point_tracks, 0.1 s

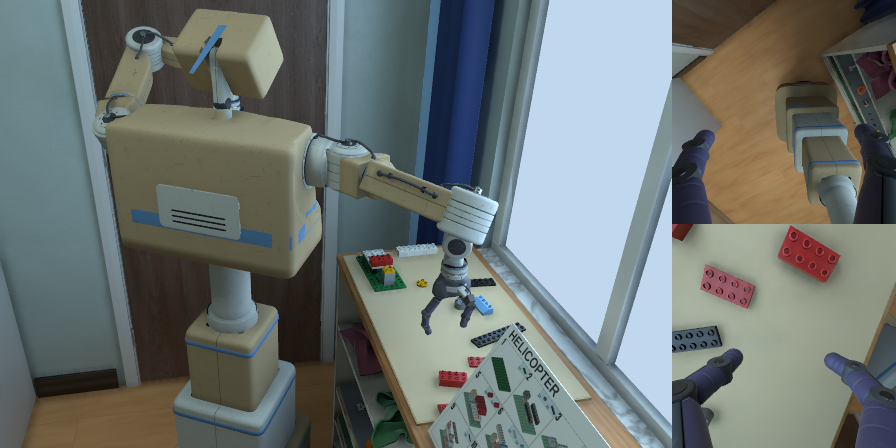R 264 244 1473, -3 89 46, -95 13 -30, 76, tips 0 -47 146, 0 46 147. L -303 -188 1795, -3 89 46, 95 16 -25, 126, tips 0 75 146, 0 -74 147. Base. Camera 1857, 3 -88 -46
0: (451.0, 282.7, 1.418)
1: (463.0, 321.3, 1.488)
2: (427.0, 328.3, 1.459)
3: (0.000, -0.047, 0.146)
4: (0.000, 0.046, 0.147)
10: (229.1, 118.7, 1.739)
11: (254.2, 161.9, 1.776)
12: (208.6, 155.0, 1.813)
13: (0.000, 0.075, 0.146)
14: (0.000, -0.074, 0.147)
base: (0.000, 0.000, 0.000)

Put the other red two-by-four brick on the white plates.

0: (455.6, 295.3, 1.372)
1: (469.3, 337.1, 1.433)
2: (429.3, 339.4, 1.421)
3: (0.000, -0.046, 0.146)
4: (0.000, 0.045, 0.146)
10: (229.0, 118.6, 1.739)
11: (254.2, 161.8, 1.776)
12: (208.5, 154.9, 1.813)
